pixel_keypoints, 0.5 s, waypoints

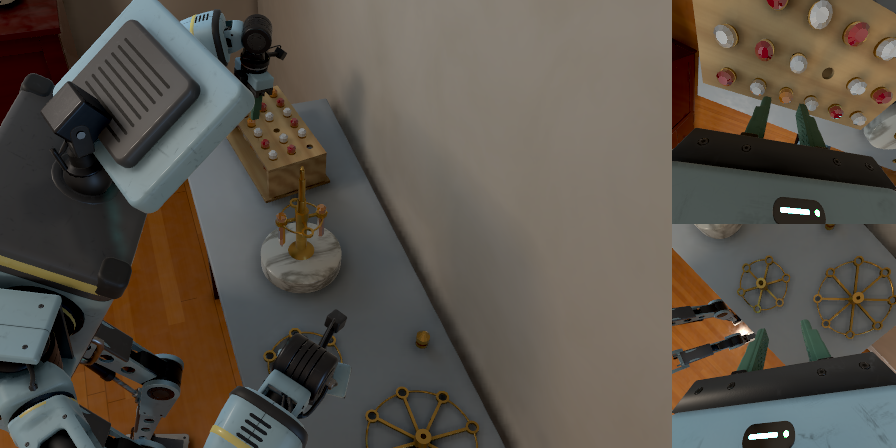R -30 255 1115, 6 30 95, 97 21 -12, 46. L -213 -286 1691, -16 71 68, 55 64 -54, 36. Base. Camera 1220, 5 -67 -74

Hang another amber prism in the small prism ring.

R474719500 L418283512 B500500500
